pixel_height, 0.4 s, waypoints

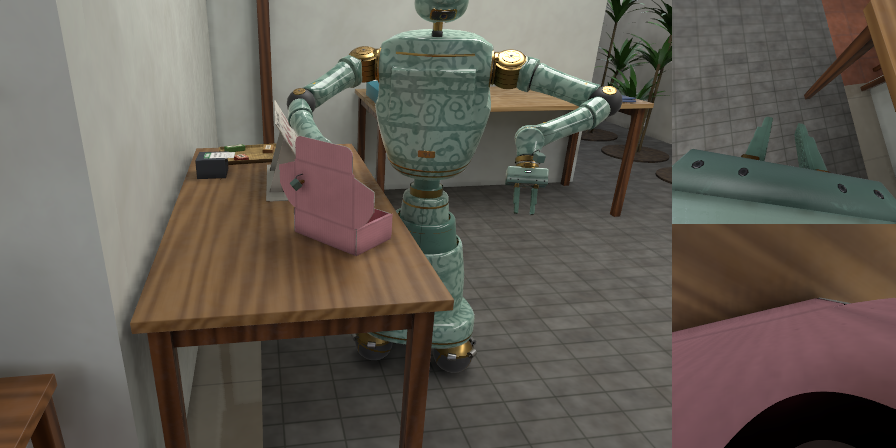R -39 610 1433, 1 100 0, -74 0 67, 49. L 541 557 1405, -11 85 -51, -97 1 23, 32. Base. Camera 641, 0 40 92, 100 -1 0

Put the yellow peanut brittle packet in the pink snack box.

R320224020500500500496 L523209084500500500500 B500500500
